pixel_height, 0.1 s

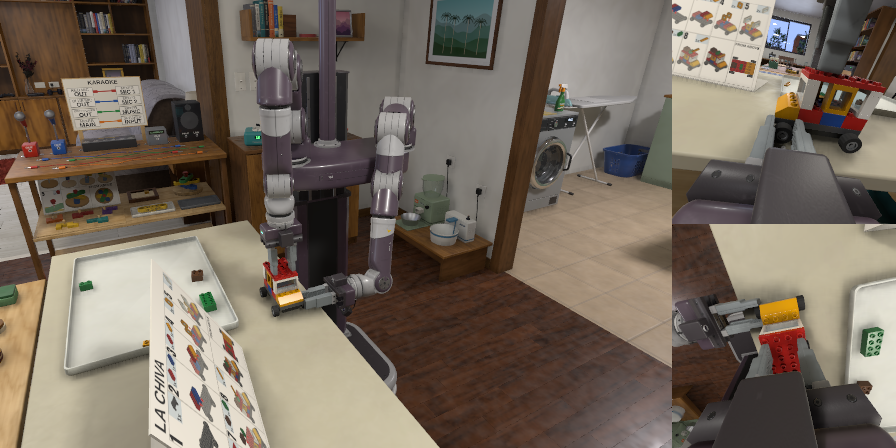R -133 550 959, 0 100 0, -89 0 -45, 38. L -74 640 943, -89 -1 -46, -46 1 89, 27. Base. Camera 662, 0 41 91, 100 -1 0

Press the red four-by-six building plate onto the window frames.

R282267108500500500501 L305299023500500500473 B500500500
